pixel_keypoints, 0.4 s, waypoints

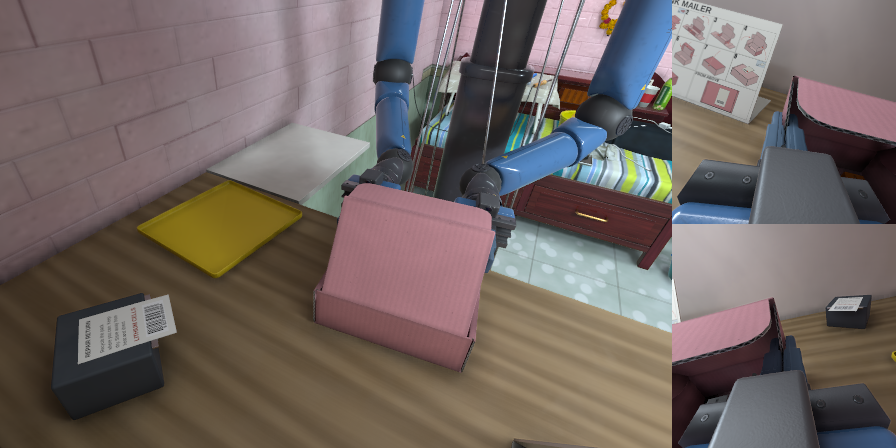R 18 1 615, -45 52 -73, -89 -26 37, 6. L 211 52 558, -28 57 -77, -95 -24 17, 6. Base. Camera 1300, 5 -81 -58

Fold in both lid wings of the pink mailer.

R538457518517505514506500510 L640492519635551513648557515
